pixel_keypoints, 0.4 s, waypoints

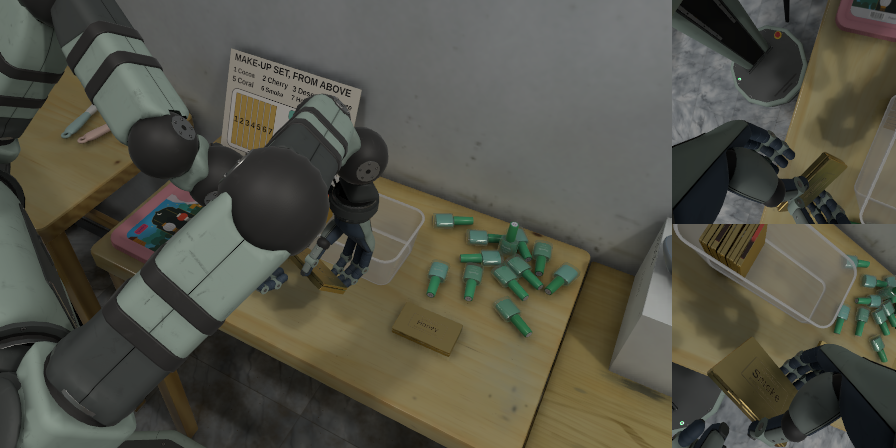R -17 69 852, -54 81 22, 58 17 80, 55, tips 12 1 104, 17 69 105, 3 69 105, -10 69 103. L -79 45 817, 60 13 79, 51 -82 -26, 22, tips 13 -22 104, 17 -57 106, 3 -57 106, -11 -57 103. Base. Camera 795, -1 -70 -71

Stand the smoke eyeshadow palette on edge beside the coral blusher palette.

R533468500475566507499573493t500520500i500490499m501495500r499498499 L398537541469532535452571535t500500500i500500500m500500500 B500500500
